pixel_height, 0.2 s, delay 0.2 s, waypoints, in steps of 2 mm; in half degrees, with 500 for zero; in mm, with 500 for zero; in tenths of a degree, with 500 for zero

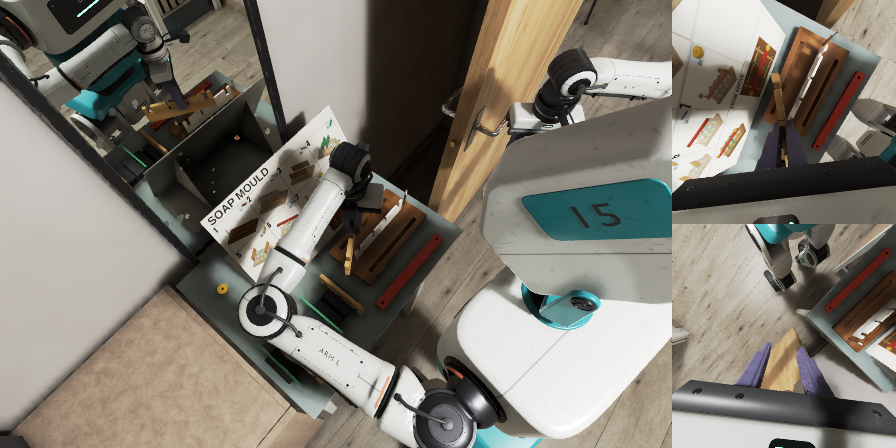R 377 770 543, 0 100 0, -99 0 11, 48. L -5 857 432, 1 100 -1, 99 -1 -14, 9. Base. Camera 1856, -5 89 46, 100 5 0

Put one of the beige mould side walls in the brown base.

R518162543500500500500 L364206480501560500491 B499500500
